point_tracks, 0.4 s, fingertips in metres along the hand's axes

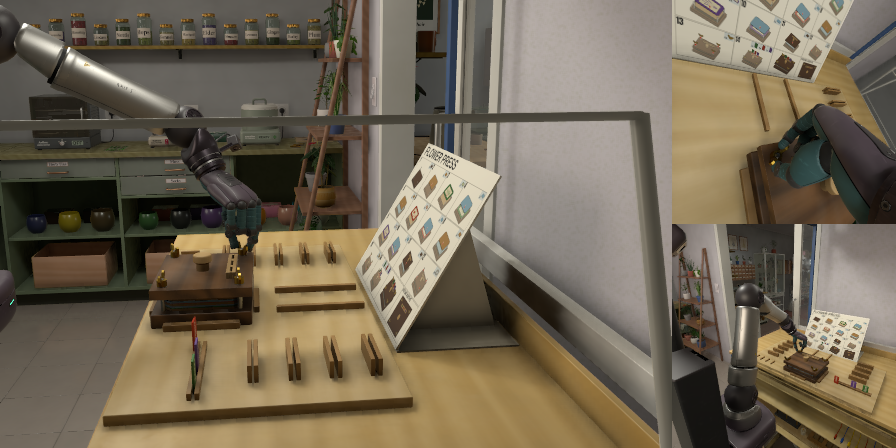R -172 34 1286, 0 97 23, 84 13 -53, 8, tips 13 30 125, 15 63 126, 6 44 74, -10 40 66, -22 39 59. Base. Camera 427, -1 -97 -23
0: (239.0, 177.2, 1.258)
1: (235.4, 240.6, 1.293)
2: (247.3, 242.7, 1.278)
3 thumb: (0.013, 0.030, 0.125)
4 index: (0.015, 0.063, 0.126)
5 middle: (0.006, 0.044, 0.074)
6 ring: (-0.010, 0.040, 0.066)
7 little: (-0.022, 0.039, 0.059)
base: (0.000, 0.000, 0.000)

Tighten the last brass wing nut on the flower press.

0: (238.6, 176.8, 1.259)
1: (238.2, 239.9, 1.297)
2: (244.7, 242.9, 1.275)
3 thumb: (0.017, 0.031, 0.124)
5 middle: (0.006, 0.044, 0.075)
7 little: (-0.021, 0.039, 0.060)
